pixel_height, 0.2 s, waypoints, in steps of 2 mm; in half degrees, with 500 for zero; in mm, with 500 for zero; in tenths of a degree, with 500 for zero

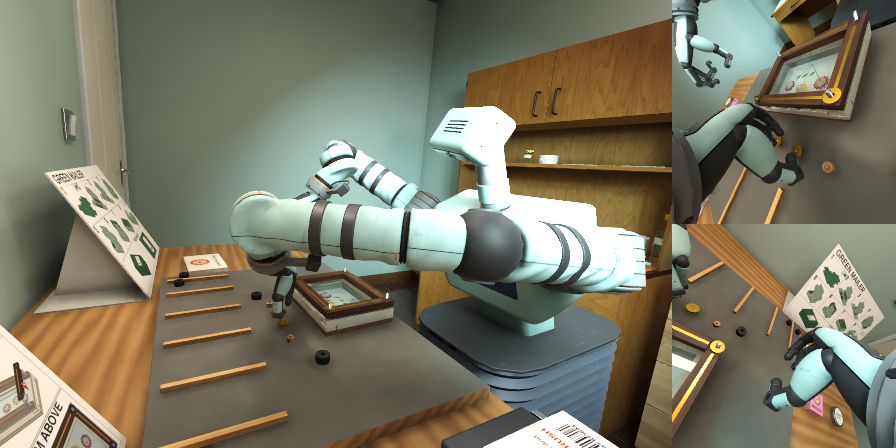R -86 183 743, 0 100 0, -99 0 -16, 19, tips 14 16 91, 14 60 91, 5 37 62. L -77 262 534, 1 100 0, -9 0 -100, 18, tips 14 -18 91, 14 -61 92, 6 -36 62. Base. Camera 1131, 1 19 98, 100 -5 0

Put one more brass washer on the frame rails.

R292243471500507501497t500503499i500497499m500500499 L281312433500492501501t500500500i500500500m500500499 B500500500
